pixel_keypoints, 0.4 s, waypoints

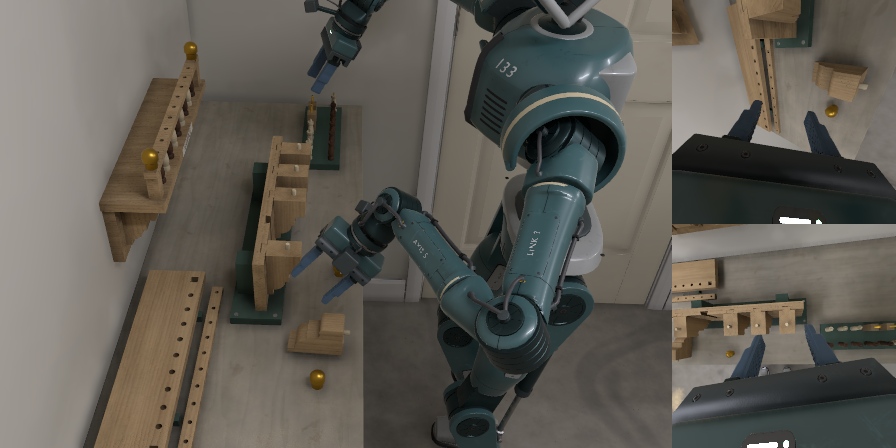R -42 -305 1573, -50 70 51, -14 -64 75, 56. L -39 102 1289, -66 60 46, 73 67 17, 60. Base. Camera 1094, 2 -77 -64

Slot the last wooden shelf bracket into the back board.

R508212500 L535547515499632502475575525 B500500500
